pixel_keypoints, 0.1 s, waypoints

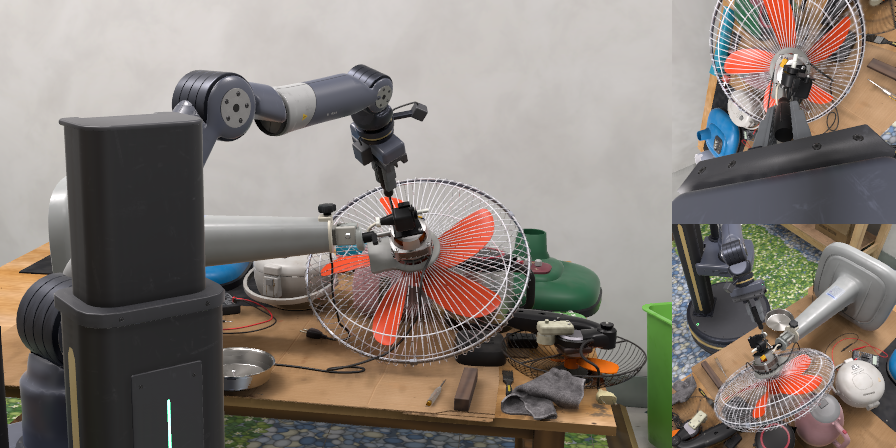R 93 -83 1786, 18 65 74, 54 56 -63, 21. Camera 683, 1 -98 -22

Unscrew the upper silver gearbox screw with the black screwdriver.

R539364501545429497552438504
